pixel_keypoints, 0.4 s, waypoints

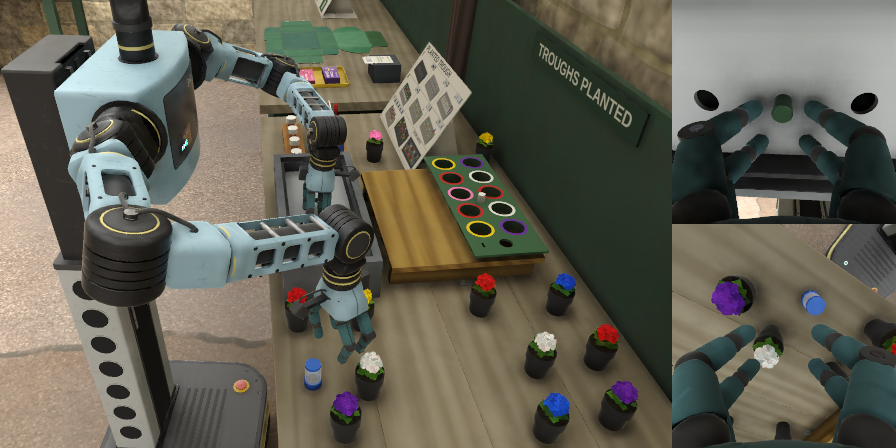R 5 192 948, -3 81 59, -60 -48 63, 48, tips 19 -33 131, 19 32 131, -19 32 131, -19 -32 131. L -53 -30 1369, -16 78 60, 12 62 -78, 36, tips 19 25 131, 19 -27 131, -19 -23 131, -19 23 131. Base. Camera 862, 2 -81 -59

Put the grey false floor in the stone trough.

R504590500516690498489650502t500500500i500501501m500501501r500499501 L484413496478485499476467495t500499500i500502500m500499500r500501500 B500500500
